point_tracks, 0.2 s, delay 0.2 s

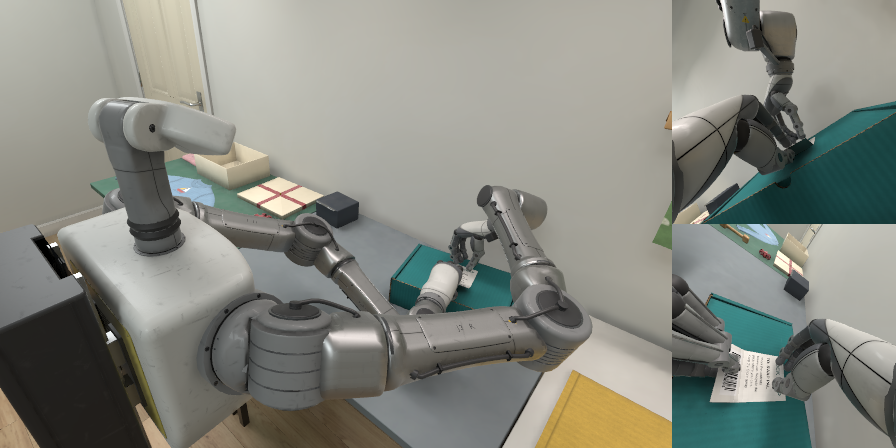R 342 103 1033, -1 86 51, -54 -43 72, 20, tips 16 33 134, 25 69 135, 6 68 135, -11 69 131. L 299 143 974, 40 14 91, -30 95 -1, 0, tips 17 -39 133, 18 -60 134, 7 -49 67, -11 -47 60. Base. Camera 724, 1 -86 -51
0: (471.4, 222.8, 0.972)
1: (468.8, 265.2, 1.019)
2: (457.2, 257.6, 1.048)
3: (0.016, 0.033, 0.134)
4: (0.025, 0.069, 0.135)
5: (0.006, 0.068, 0.135)
6: (-0.011, 0.069, 0.131)
10: (447.3, 279.5, 0.865)
11: (452.5, 283.5, 0.973)
12: (454.8, 275.9, 0.974)
13: (0.017, -0.039, 0.133)
14: (0.018, -0.060, 0.134)
15: (0.007, -0.049, 0.067)
16: (-0.011, -0.047, 0.060)
base: (0.000, 0.000, 0.000)

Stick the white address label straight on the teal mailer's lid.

0: (468.9, 228.6, 0.980)
1: (466.4, 270.4, 1.027)
2: (454.9, 262.7, 1.056)
5: (0.007, 0.069, 0.135)
10: (447.4, 279.6, 0.865)
11: (452.4, 284.0, 0.973)
12: (455.0, 275.4, 0.974)
13: (0.016, -0.036, 0.133)
14: (0.017, -0.062, 0.134)
16: (-0.011, -0.046, 0.061)
